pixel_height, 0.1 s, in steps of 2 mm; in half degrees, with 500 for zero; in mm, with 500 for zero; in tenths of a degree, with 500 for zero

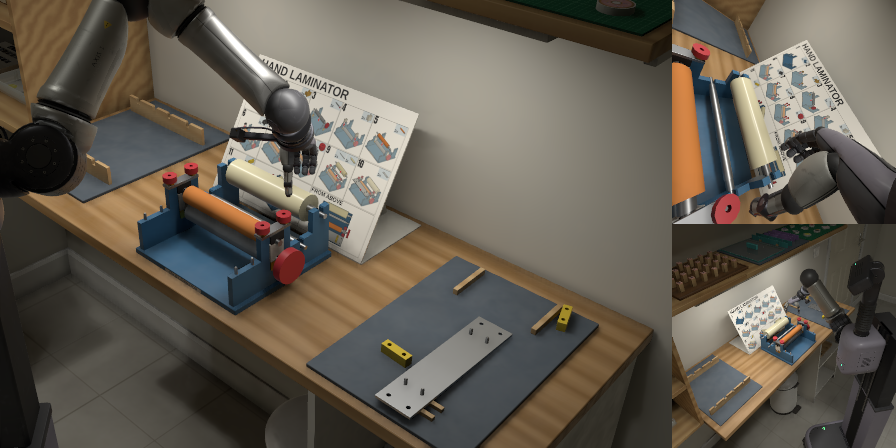R -56 732 1290, 0 100 0, 21 0 98, 66, tips 13 0 105, 18 78 105, 3 79 105, -10 79 102. Base. Camera 1779, 1 54 84, 100 -2 0

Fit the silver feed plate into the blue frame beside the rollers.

R293178524500500500501t500501500i500500500m500500500r500500500 B456464513
